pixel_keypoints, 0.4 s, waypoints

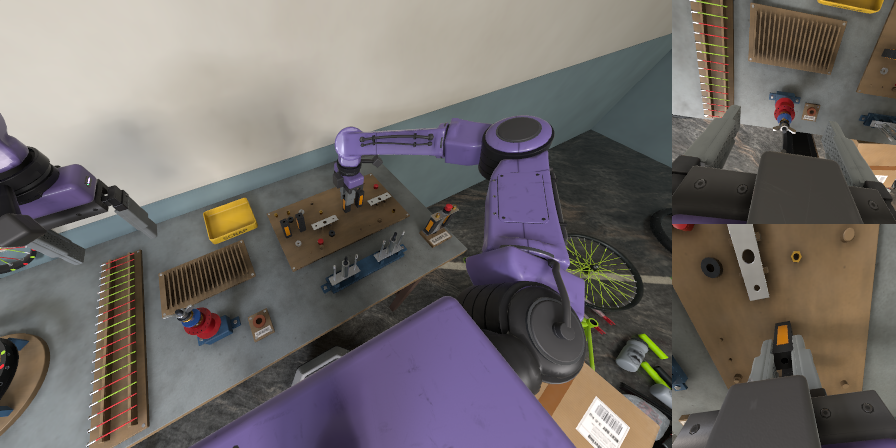R 37 -85 744, 0 58 81, -47 -72 51, 20. L -357 26 359, 0 58 82, 89 -37 26, 94. Base. Head -27 55. Camera 620, 0 -58 -82

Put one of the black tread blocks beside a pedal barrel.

R512407435512457447508448441 B500500500
